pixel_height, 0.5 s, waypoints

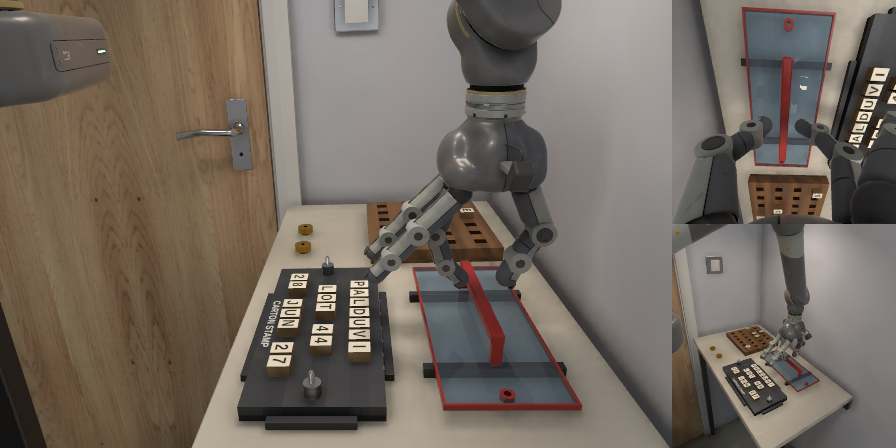R 160 265 523, 0 100 0, -100 0 5, 30, tips 0 -28 176, 30 125 157, 0 25 178, -30 125 157. Camera 354, -1 36 93, 100 4 0

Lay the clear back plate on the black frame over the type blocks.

R479289061500499500501t500500500i500500500m500500500r500500501
